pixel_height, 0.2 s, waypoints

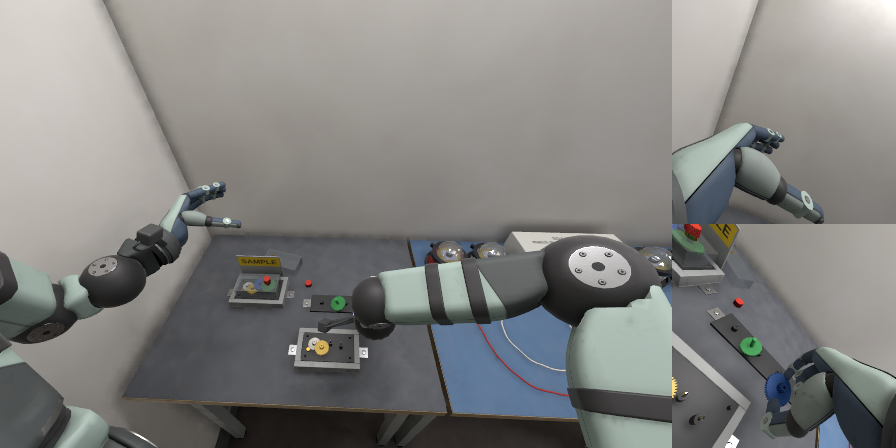R 60 558 305, 0 100 0, 11 0 99, 18, tips 14 17 91, 14 58 92, 5 38 54, -8 36 48. L -206 291 385, 81 22 55, 49 26 -83, 81, tips 13 10 103, 18 -89 104, 3 -89 105, -11 -90 102. Base. Camera 628, 0 66 75, 100 0 0

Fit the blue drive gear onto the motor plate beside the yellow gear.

R334335059499480500486t500503498i501495499m500500500r500499501 L227204336500500500500 B500500500
